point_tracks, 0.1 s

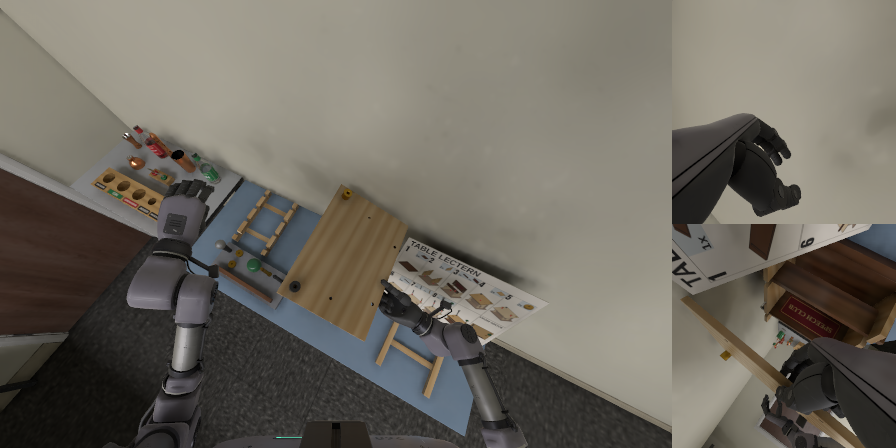R 134 163 613, -55 -69 -47, -57 -9 82, 11, tips 17 52 121, 23 77 125, 5 77 124, -12 43 56, -28 40 51. L -316 -59 546, -17 -46 87, -30 87 40, 36, tips 15 -22 124, 23 -72 125, 5 -72 125, -13 -72 122, -34 -73 109. Base. Head 0 67. Camera 934, 0 -39 -92
0: (402.0, 305.3, 0.669)
1: (388.1, 284.3, 0.601)
2: (379.7, 280.8, 0.626)
3: (0.017, 0.052, 0.121)
4: (0.023, 0.077, 0.125)
5: (0.005, 0.077, 0.124)
6: (-0.012, 0.043, 0.056)
7: (-0.028, 0.040, 0.051)
10: (185.1, 220.7, 0.441)
11: (204.5, 208.8, 0.557)
12: (206.0, 188.1, 0.535)
13: (0.015, -0.022, 0.124)
14: (0.023, -0.072, 0.125)
15: (0.005, -0.072, 0.125)
16: (-0.013, -0.072, 0.122)
17: (-0.034, -0.073, 0.109)
base: (0.000, 0.000, 0.000)
head: (0.000, 1.169)

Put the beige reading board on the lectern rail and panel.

0: (397.3, 302.9, 0.707)
1: (382.3, 283.5, 0.640)
2: (377.2, 281.2, 0.656)
3: (0.025, 0.090, 0.091)
4: (0.021, 0.055, 0.120)
5: (0.005, 0.055, 0.118)
6: (-0.012, 0.042, 0.056)
7: (-0.027, 0.039, 0.052)
10: (185.1, 220.5, 0.441)
11: (204.6, 208.7, 0.557)
12: (206.1, 187.8, 0.535)
13: (0.015, -0.021, 0.124)
15: (0.005, -0.072, 0.126)
17: (-0.033, -0.073, 0.109)
head: (0.002, 1.169)
